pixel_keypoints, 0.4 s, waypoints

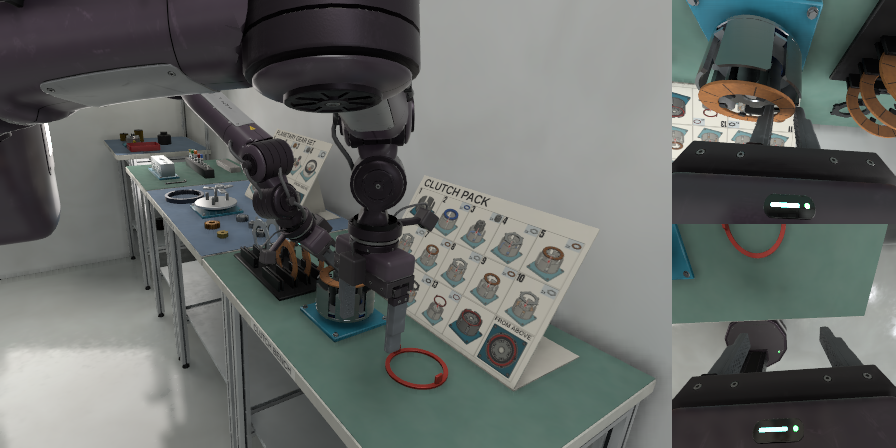R 45 140 608, -3 94 33, 58 29 -76, 88. L -2 85 926, 52 61 60, -55 -30 78, 25. Base. Camera 495, 3 -94 -33

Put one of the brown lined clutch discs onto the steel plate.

R537530500508623500557677500 L466512503495560493501565513 B500500500
